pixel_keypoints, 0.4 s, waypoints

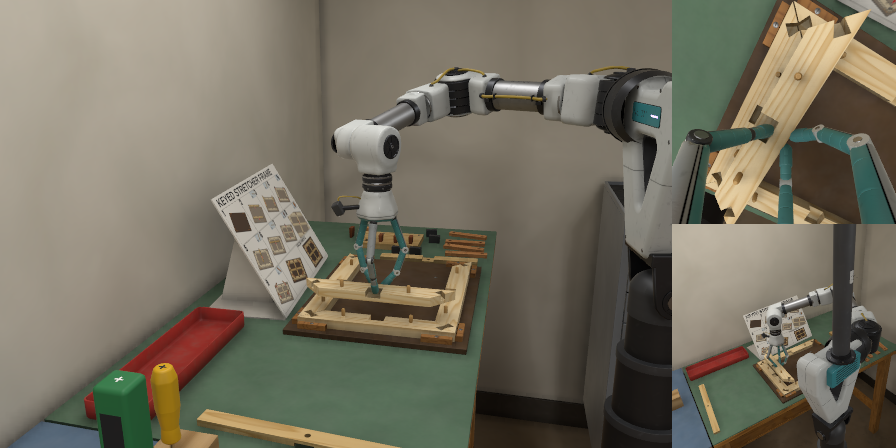R 87 127 1267, 2 97 26, 30 -25 92, 18, tips 0 -20 199, 9 9 197, -10 9 197. Base. Camera 556, -2 -96 -27

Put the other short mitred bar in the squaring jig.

R556477613555554616558550603t500510498i497494498m503495499
